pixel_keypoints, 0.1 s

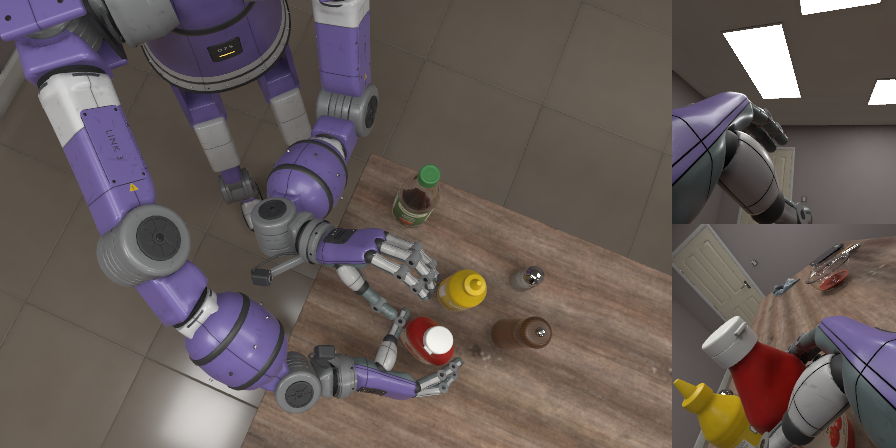R 145 182 907, 66 -58 48, 71 69 -15, 94, tips 15 -8 124, 21 101 125, 4 102 125, -12 102 122. L 92 101 766, 72 69 1, -44 45 78, 70, tips 15 -5 124, 21 -89 126, 4 -89 125, -12 -90 122. Camera 1042, 0 -21 -98

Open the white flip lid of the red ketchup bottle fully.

R546752502569634501617706502t500506500i500495500m500495500r500495500 L503519500550630502588593498t500500500i500500500m500500500
